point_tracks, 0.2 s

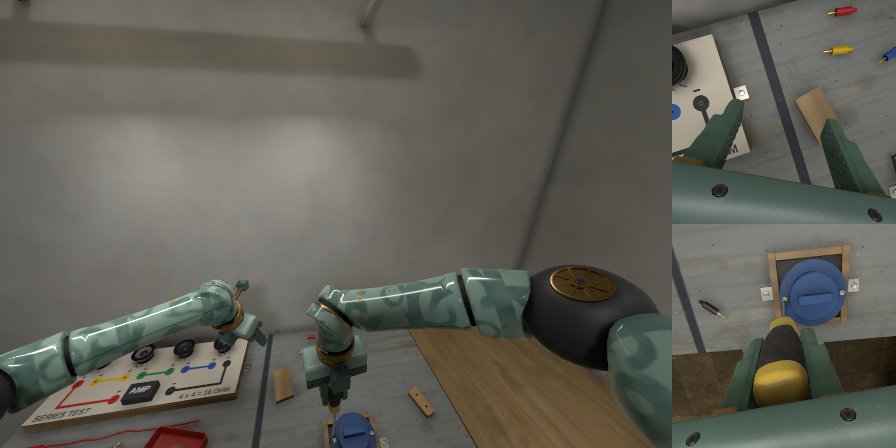R -3 340 448, -1 93 38, 96 -10 26, 29. L -233 312 618, 13 71 70, 94 14 -32, 66. Base. Camera 687, 0 -94 -35
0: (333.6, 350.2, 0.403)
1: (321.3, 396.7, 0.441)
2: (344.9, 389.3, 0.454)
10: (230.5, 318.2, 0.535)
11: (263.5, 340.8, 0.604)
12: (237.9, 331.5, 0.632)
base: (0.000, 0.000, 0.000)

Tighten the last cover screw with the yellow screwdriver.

0: (333.5, 350.0, 0.403)
1: (328.5, 394.4, 0.446)
2: (338.1, 391.4, 0.451)
